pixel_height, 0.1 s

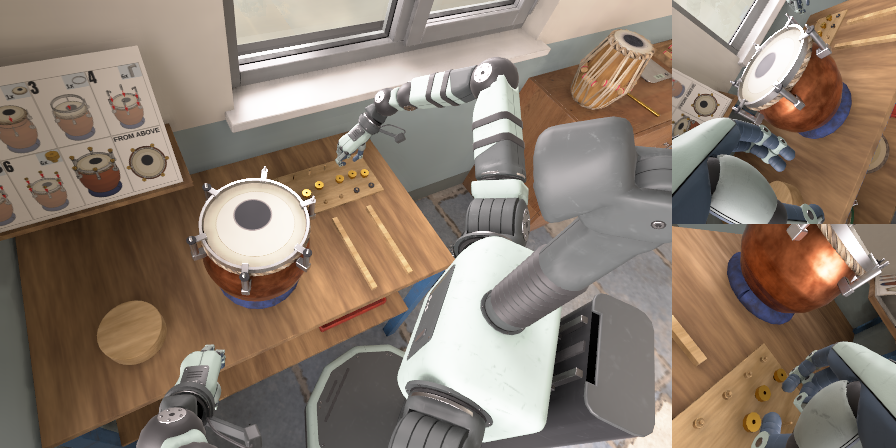R 147 850 763, 0 100 -1, -84 -1 -54, 13, tips 14 21 90, 14 58 91, 5 36 62, -8 34 55. L -105 689 132, 3 100 0, 9 0 -100, 43, tips 13 -12 105, 20 -67 105, 5 -67 105, -8 -34 55. Base. Camera 1012, 11 83 54, 99 -13 0

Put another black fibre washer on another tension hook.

R355169114t500500500i500500500m500500500r500500500 L214382322500500500499t500500500i500500500m500499500r500500500
